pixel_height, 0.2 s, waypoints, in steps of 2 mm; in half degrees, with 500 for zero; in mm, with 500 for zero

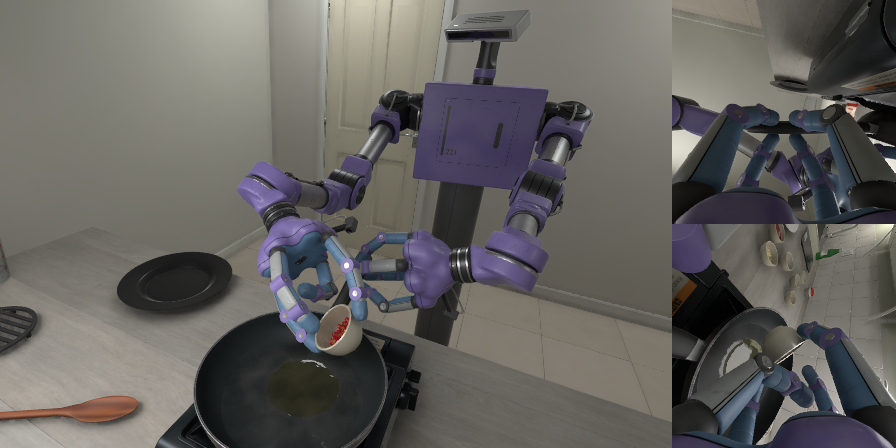R 10 334 408, 47 46 -76, -54 -52 -65, 1, tips 0 34 122, 41 -1 187, 0 55 179, -40 -1 187. L 70 373 599, -81 39 44, 3 77 -63, 28, tips 0 23 178, 23 1 176, -1 -24 177, -25 -1 177. Camera 1449, 2 41 91, 100 -5 0

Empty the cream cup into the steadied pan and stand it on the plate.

R329321559520524454499t500501499i491500498m500500500r509500498 L362272539500500500485t500490495i495497498m506506498r507508497
